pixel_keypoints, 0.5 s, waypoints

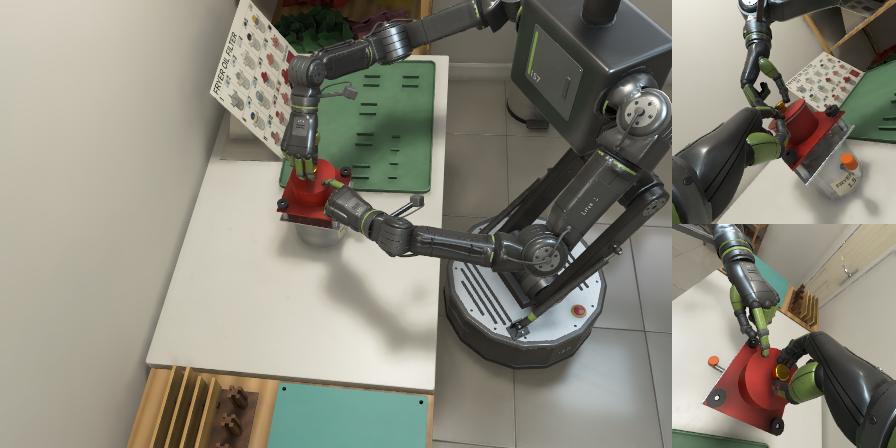R -57 -133 1435, 10 56 83, -26 81 -52, 25, tips 15 29 125, 24 70 126, 6 67 126, -10 40 66, -22 39 59. L 3 -38 1431, -33 15 93, 63 77 10, 0, tips 33 -78 95, 29 -110 121, 5 -40 64, -10 -38 58, -22 -37 55. Base. Camera 2087, -9 -57 -82

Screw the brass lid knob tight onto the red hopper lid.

R469362500479411494471419505t502521492i499487497m500490495r500500495l501500496 L519461502503480502498470502t500500500i500505502m500500500r500500500l500500500 B500500500
